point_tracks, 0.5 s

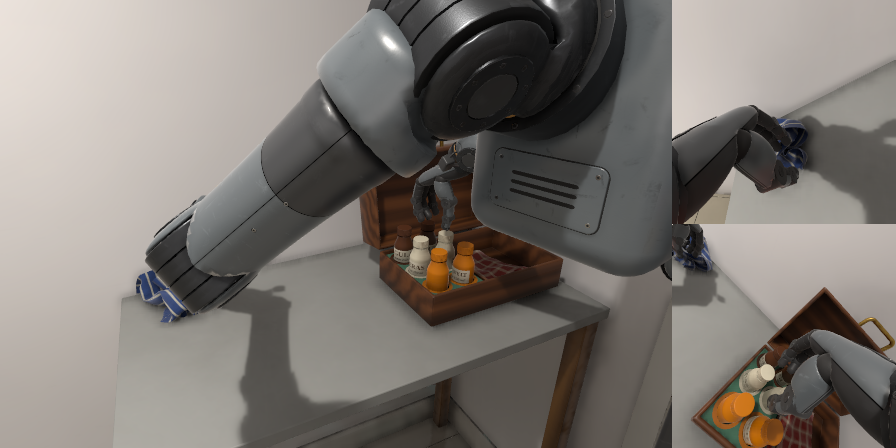R 201 -11 862, 9 91 40, -52 -30 80, 44, tips 17 16 124, 26 77 124, 6 77 124, -15 77 121. L -273 133 919, 3 92 40, 63 29 -72, 34, tips 17 -22 123, 26 -72 124, 6 -73 124, -15 -74 121. Camera 537, -3 -92 -40
0: (434.1, 160.2, 0.813)
1: (445.0, 222.2, 0.836)
2: (422.8, 212.9, 0.887)
3: (0.017, 0.016, 0.124)
4: (0.026, 0.077, 0.124)
5: (0.006, 0.077, 0.124)
6: (-0.015, 0.077, 0.121)
10: (200.4, 234.4, 0.871)
11: (214.5, 289.4, 0.900)
12: (204.1, 279.6, 0.939)
13: (0.017, -0.022, 0.123)
14: (0.026, -0.072, 0.124)
15: (0.006, -0.073, 0.124)
16: (-0.015, -0.074, 0.121)

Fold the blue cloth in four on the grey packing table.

0: (393.4, 173.5, 0.766)
1: (398.8, 241.1, 0.780)
2: (375.3, 230.5, 0.828)
6: (-0.016, 0.077, 0.121)
10: (202.4, 246.7, 0.883)
11: (216.4, 300.8, 0.911)
12: (205.7, 290.2, 0.951)
13: (0.017, -0.020, 0.124)
14: (0.026, -0.073, 0.125)
15: (0.006, -0.073, 0.125)
